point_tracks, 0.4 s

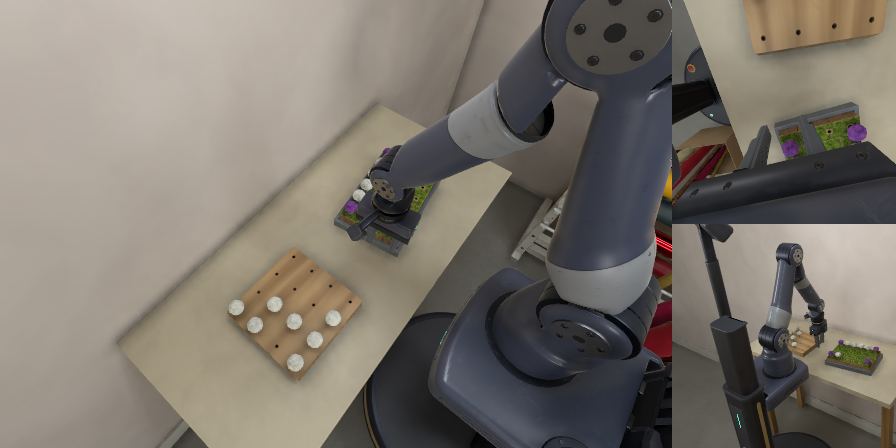R 98 36 746, 1 51 86, -85 -45 27, 41. Base. Camera 770, -1 -52 -86
0: (388.4, 208.9, 0.642)
1: (394.5, 246.6, 0.737)
2: (368.7, 233.4, 0.754)
base: (0.000, 0.000, 0.000)

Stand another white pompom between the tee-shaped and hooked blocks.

0: (352.1, 257.2, 0.594)
1: (363.3, 291.3, 0.689)
2: (336.5, 276.0, 0.705)
